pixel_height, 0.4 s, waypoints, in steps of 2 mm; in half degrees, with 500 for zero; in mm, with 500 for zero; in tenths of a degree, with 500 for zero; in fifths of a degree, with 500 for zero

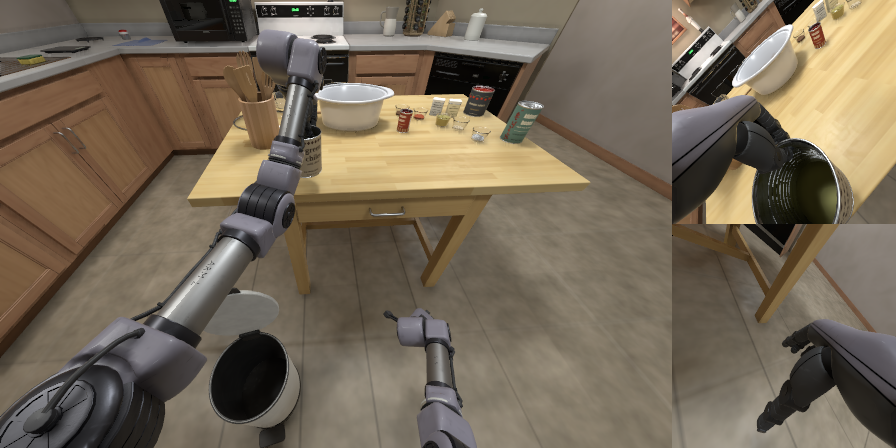R 275 842 295, 0 100 0, 74 0 67, 96, tips 15 -12 123, 26 105 124, 5 106 125, -16 106 122, -40 102 103. L -77 287 658, 0 100 -3, -24 -3 -97, 0, tips 14 -42 123, 21 -52 126, 5 -54 123, -11 -50 121, -29 -50 109. Base. Head 48 46. Camera 1196, 0 72 69, 100 0 0

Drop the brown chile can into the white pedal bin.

R411326177500500500500 L309131454500499501501t506475488i498519491m500504498r500502499l500500500 B402420562
